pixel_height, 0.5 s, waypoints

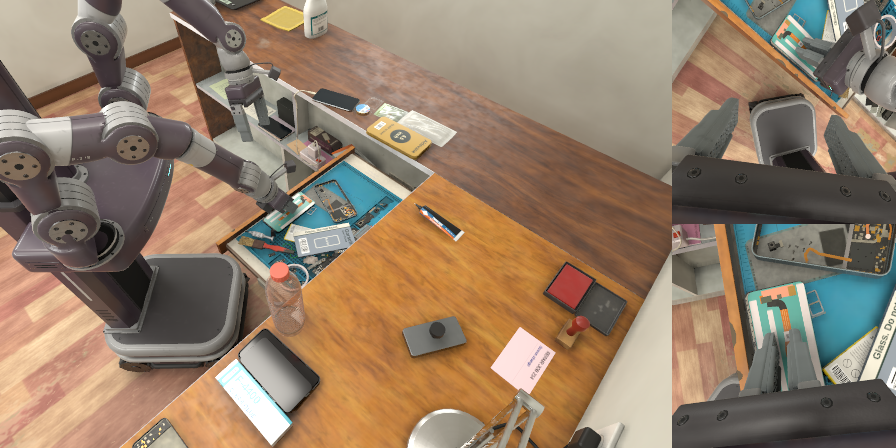R -125 860 727, 37 87 33, 71 -3 -70, 14. L -207 675 837, 17 94 -29, -28 -23 -93, 94. Camera 889, 1 79 61, 100 -1 0

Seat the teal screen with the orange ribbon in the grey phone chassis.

R289204028500500500500 L255127214
